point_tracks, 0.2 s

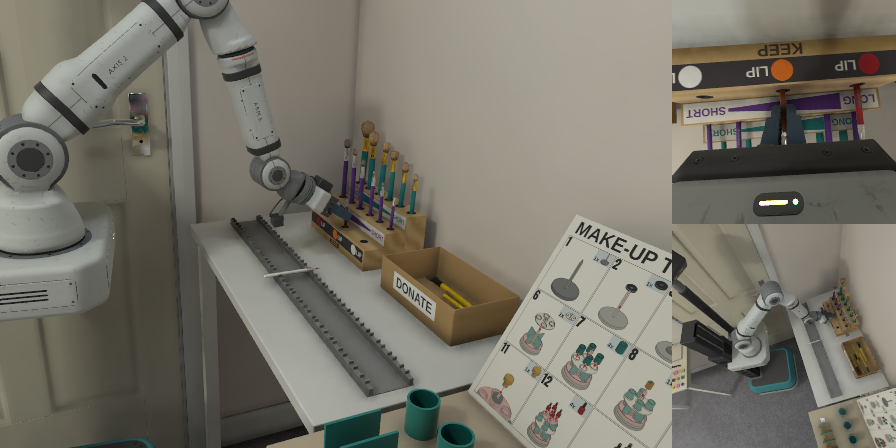R 19 -23 1334, 70 39 59, -49 -34 80, 6. Camera 522, 4 -94 -35
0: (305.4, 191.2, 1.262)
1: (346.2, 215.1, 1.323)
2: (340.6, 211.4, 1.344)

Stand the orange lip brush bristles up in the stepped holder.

0: (305.2, 191.6, 1.264)
1: (348.4, 217.0, 1.316)
2: (338.5, 210.5, 1.353)
